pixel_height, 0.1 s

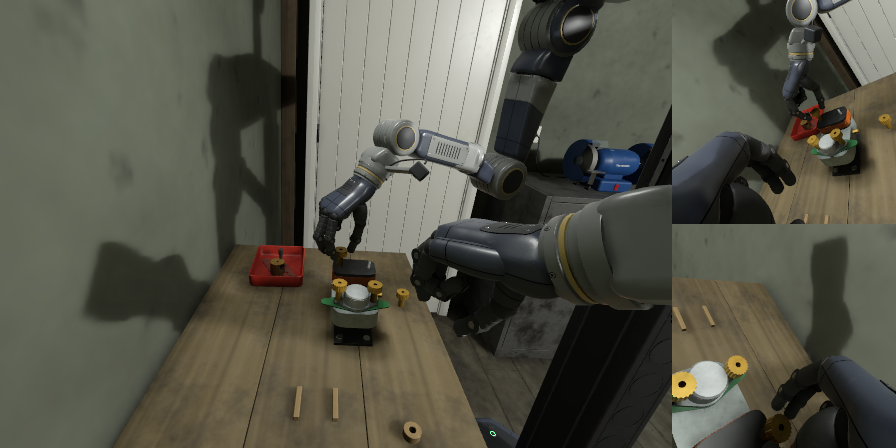R 29 293 565, -1 100 1, -85 0 -53, 29, tips 15 25 124, 24 69 126, 6 69 125, -10 40 66, -21 39 59. L 127 203 278, -16 95 26, 50 31 -81, 32, tips 15 -23 124, 24 -70 126, 7 -70 125, -10 -40 66, -21 -39 60. Base. Camera 430, 2 39 92, 100 -6 0

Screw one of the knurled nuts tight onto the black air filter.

R340248136500448499501t500500500i500499500m500499500r500500500l500500500 L446305227500500500501t500500500i500500500m500500500r500500499l501500500 B500500500
